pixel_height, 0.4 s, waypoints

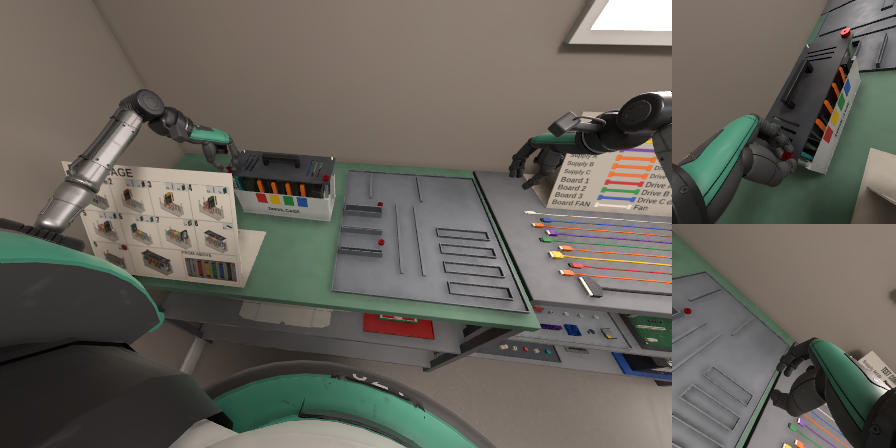R 433 335 418, 1 100 -1, 2 1 100, 28, tips 15 25 124, 24 68 125, 7 68 125, -10 40 66, -21 39 60. L -313 389 540, -1 100 1, -70 0 -72, 7, tips 18 -35 124, 24 -57 125, 6 -57 125, -10 -43 56, -22 -42 51. Base. Head 17 49. Camera 571, -1 77 64, 100 1 0

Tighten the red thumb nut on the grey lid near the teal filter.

R522177236t500500500i500499500m500500500r500500500l500500500 L228167182500522500493t495472487i498513495m499513493r500500500l500500500 B500500500 E500499
